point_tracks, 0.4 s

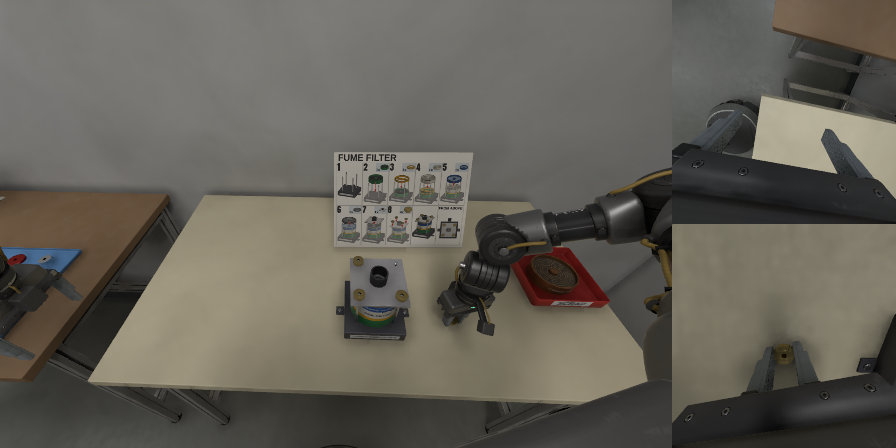R 301 246 689, 0 72 70, -97 16 -16, 25. L -563 195 528, 0 72 70, 5 -69 72, 110. Base. Camera 1520, 0 -72 -69
0: (468.0, 293.5, 0.606)
1: (459.9, 316.6, 0.693)
2: (444.0, 320.3, 0.685)
10: (-3.5, 288.7, 0.445)
11: (74.4, 292.9, 0.575)
12: (20.4, 356.6, 0.481)
base: (0.000, 0.000, 0.000)

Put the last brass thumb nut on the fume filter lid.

0: (469.4, 291.4, 0.599)
1: (459.3, 315.3, 0.686)
2: (446.7, 318.3, 0.680)
10: (-3.5, 288.7, 0.444)
11: (74.4, 292.9, 0.575)
12: (20.4, 356.6, 0.481)
